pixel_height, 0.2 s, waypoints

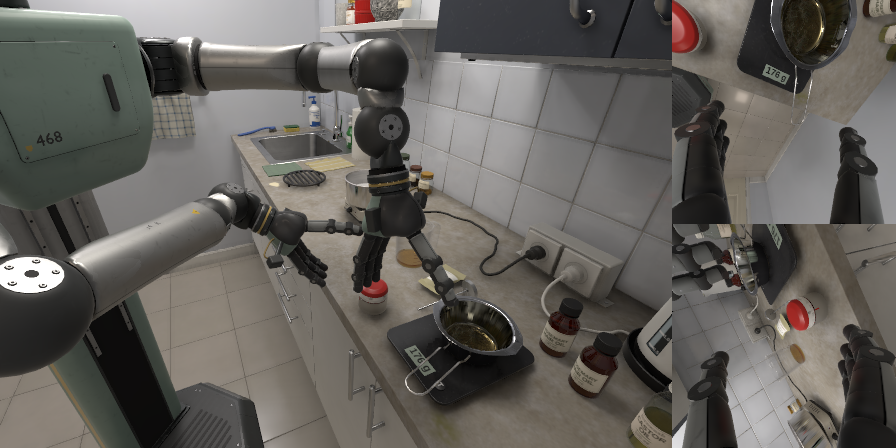R -1 381 561, 87 50 1, -49 85 18, 126, tips 0 -75 145, 23 74 147, 0 74 147, -23 74 147. L 101 328 396, 16 94 -29, 69 -32 -65, 126, tips 0 76 145, 23 -74 147, 0 -74 147, -23 -74 147. Camera 512, 0 48 87, 100 1 0

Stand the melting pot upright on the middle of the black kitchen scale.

done
